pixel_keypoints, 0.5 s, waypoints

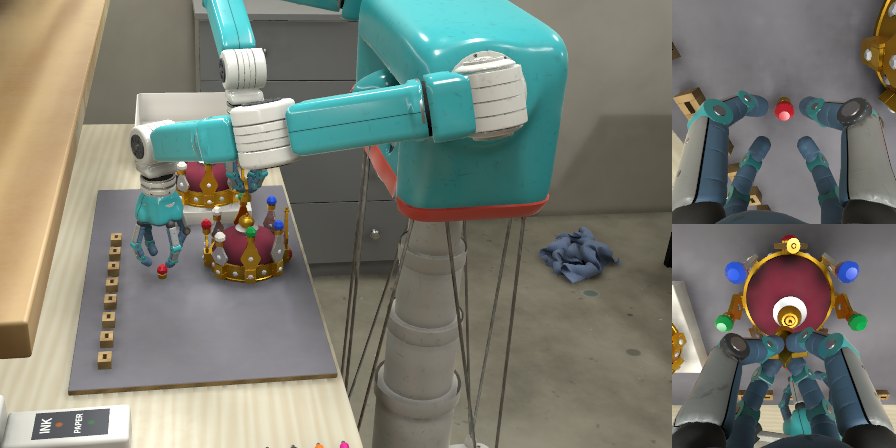R -162 -70 1565, -3 89 45, -57 35 -74, 4, tips 0 -9 122, 11 0 122, 0 8 122, -9 0 122. L -310 55 1552, -5 89 45, 76 -26 60, 39, tips 0 26 123, 26 0 123, 0 -26 123, -26 0 123. Base. Camera 819, 5 -89 -45

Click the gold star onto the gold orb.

R409355499413448498407452500t500523483i469500474m500468471r530500474 L323453500339538499313551501t500500500i501500500m500500500r500500500 B500500500
